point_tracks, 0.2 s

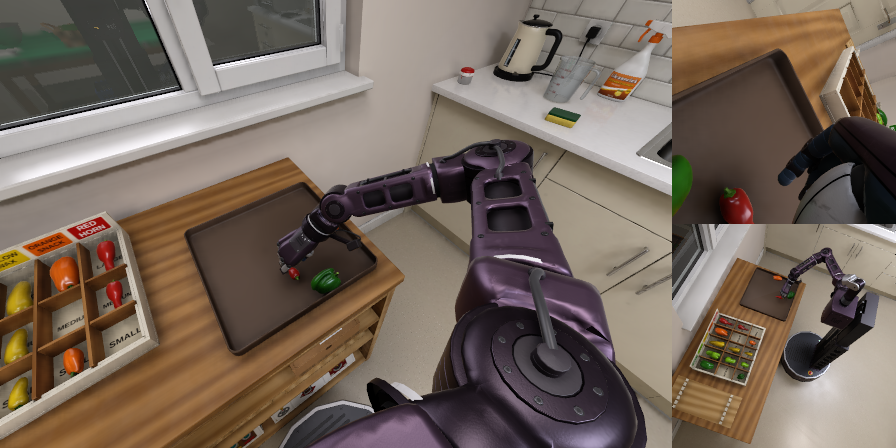R -97 95 608, -21 44 87, -76 49 -43, 25, tips 12 14 104, 13 65 106, 6 37 62, -9 34 55, -18 33 50. Base. Head -34 49. Camera 583, 0 -66 -75
0: (297.9, 244.6, 0.503)
1: (301.5, 257.9, 0.617)
2: (285.7, 268.4, 0.598)
3: (0.012, 0.014, 0.104)
4: (0.013, 0.065, 0.106)
5: (0.006, 0.037, 0.062)
6: (-0.009, 0.034, 0.055)
7: (-0.018, 0.033, 0.050)
base: (0.000, 0.000, 0.000)
head: (-0.600, 0.851)

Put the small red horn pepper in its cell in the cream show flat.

0: (297.1, 253.3, 0.523)
1: (300.9, 264.5, 0.638)
2: (285.2, 275.1, 0.619)
3: (0.012, 0.013, 0.104)
4: (0.013, 0.066, 0.106)
